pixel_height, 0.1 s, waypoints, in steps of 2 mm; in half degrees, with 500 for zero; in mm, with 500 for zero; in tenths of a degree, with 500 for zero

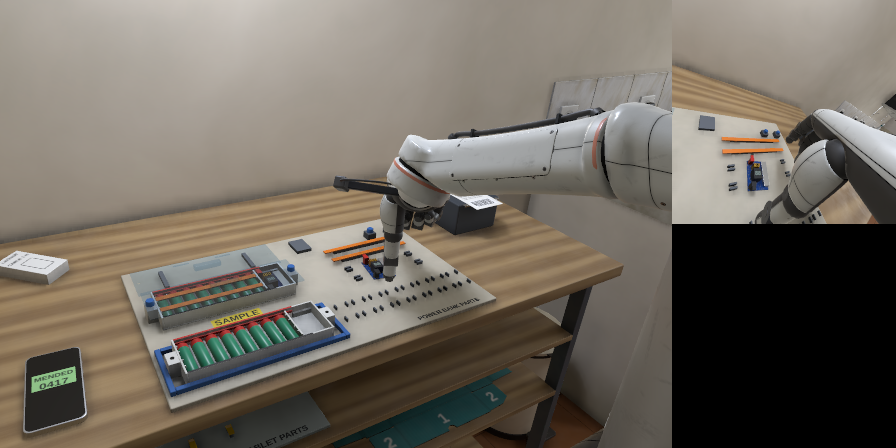R 127 458 859, -2 96 26, 16 -26 95, 91, tips 21 -11 176, 21 141 178, 9 62 105, -14 57 94, -30 56 85. Base. Camera 1360, 2 45 89, 100 -4 0

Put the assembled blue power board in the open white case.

R391240449498485500477t500516501i500483500m500500500r500500500l500500500 B500500500
